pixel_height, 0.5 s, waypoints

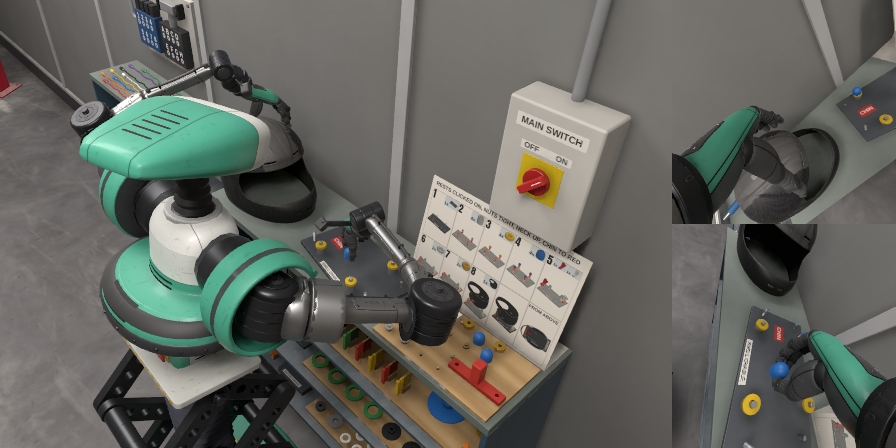R 35 1000 1142, -1 100 0, -15 0 99, 18, tips 15 30 125, 24 64 125, 6 61 125, -10 43 56, -22 42 51. L -185 784 1400, -1 100 0, -86 -1 -51, 96, tips 15 12 123, 21 -106 124, 4 -106 125, -13 -107 122, -28 -104 102. Base. Camera 1095, 0 62 78, 100 0 0

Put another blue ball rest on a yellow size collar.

R324233088501523499485t503520494i498489496m499492496r500500500l500500500 L267128311500500500500
